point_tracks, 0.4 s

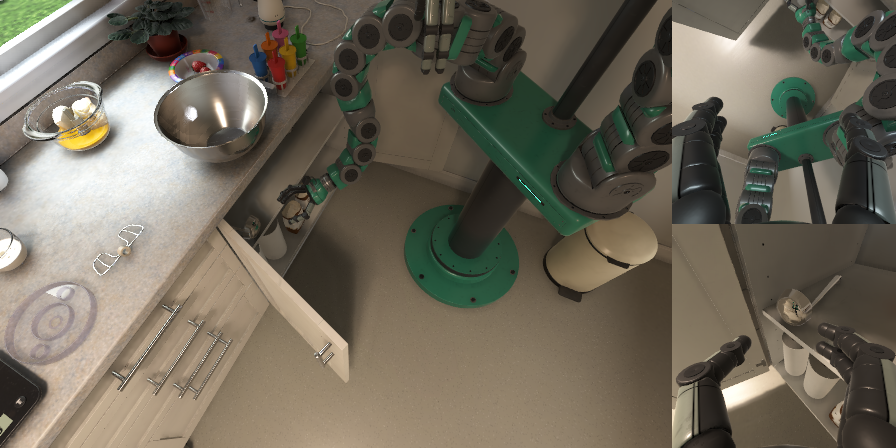R -160 -48 1127, -83 53 16, -41 -78 47, 73, tips 0 -46 146, 12 44 147, -12 44 147. L 154 -320 578, 4 50 87, -3 -87 50, 126, tips 0 75 145, 12 -74 147, -12 -74 147. Camera 1395, -4 -50 -87
0: (316.5, 188.7, 1.108)
1: (291.8, 219.4, 1.105)
2: (282.1, 198.2, 1.149)
3: (0.000, -0.046, 0.146)
4: (0.012, 0.044, 0.147)
5: (-0.012, 0.044, 0.147)
10: (441.7, -48.3, 0.474)
11: (418.5, 11.7, 0.615)
12: (432.5, 62.5, 0.542)
13: (0.000, 0.075, 0.145)
14: (0.012, -0.074, 0.147)
15: (-0.012, -0.074, 0.147)

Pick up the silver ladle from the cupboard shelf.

0: (300.5, 192.4, 1.154)
1: (278.9, 224.5, 1.129)
2: (264.7, 201.4, 1.177)
3: (0.000, -0.053, 0.146)
4: (0.012, 0.052, 0.147)
5: (-0.012, 0.052, 0.147)
10: (441.6, -48.2, 0.474)
11: (418.4, 11.7, 0.615)
12: (432.4, 62.5, 0.542)
